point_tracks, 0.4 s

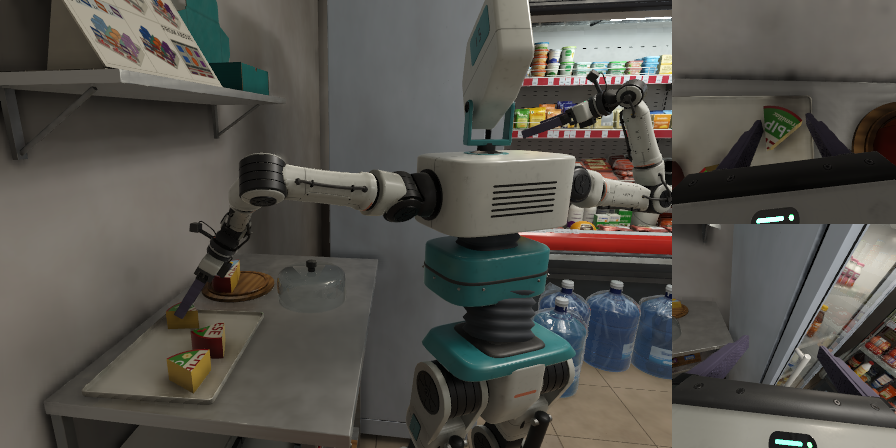R 633 -302 1271, -58 17 80, 72 -36 60, 128. L -394 213 1061, -55 81 18, -5 -25 97, 80. Base. Camera 525, -1 -97 -25
0: (575.2, 112.7, 1.176)
1: (524.9, 132.7, 1.227)
2: (544.7, 122.5, 1.316)
10: (208.0, 267.6, 1.039)
11: (191.1, 295.7, 1.109)
12: (179.3, 312.5, 1.012)
base: (0.000, 0.000, 0.000)

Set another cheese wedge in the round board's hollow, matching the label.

0: (575.1, 112.8, 1.176)
1: (524.9, 132.8, 1.228)
2: (544.7, 122.6, 1.316)
10: (207.9, 274.8, 1.043)
11: (190.8, 302.7, 1.111)
12: (179.5, 319.3, 1.018)
